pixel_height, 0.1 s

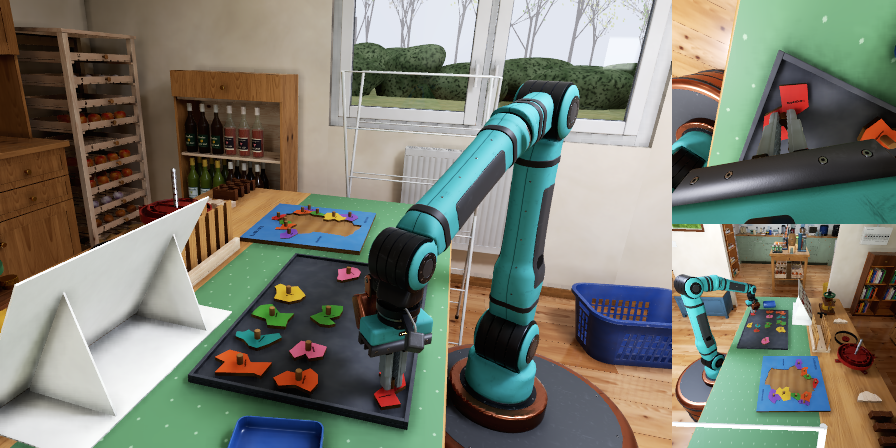R 111 496 620, 0 100 1, -93 1 -38, 11. Camera 527, 1 33 94, 100 -4 0

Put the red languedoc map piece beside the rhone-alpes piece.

R390377034500500500490
